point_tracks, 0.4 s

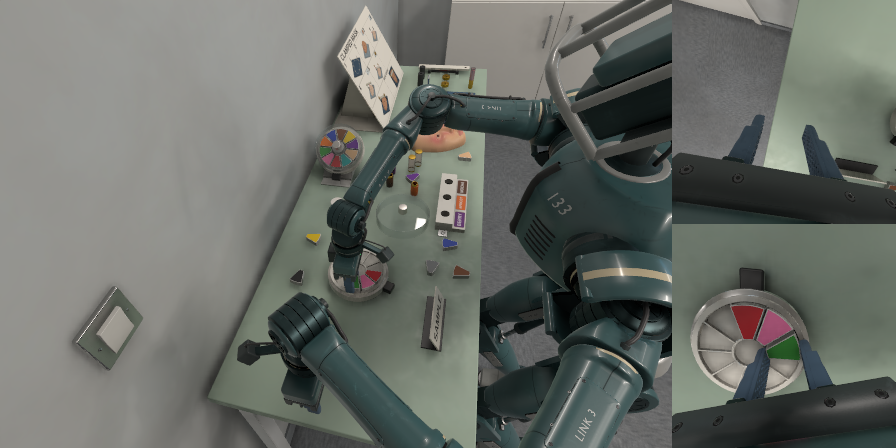R 38 131 941, 9 69 72, -23 72 -66, 37. L -27 265 647, 9 68 73, 26 -72 64, 47. Base. Camera 1620, -9 -68 -73
0: (347.8, 245.9, 0.855)
1: (353.5, 269.4, 0.960)
2: (348.5, 289.1, 0.922)
10: (307.9, 354.9, 0.560)
11: (324.0, 367.9, 0.669)
12: (311.9, 409.3, 0.625)
base: (0.000, 0.000, 0.000)

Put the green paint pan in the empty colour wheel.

0: (347.4, 246.3, 0.854)
1: (353.6, 267.3, 0.964)
2: (347.7, 291.1, 0.920)
10: (307.8, 354.9, 0.560)
11: (324.0, 368.0, 0.669)
12: (311.9, 409.3, 0.626)
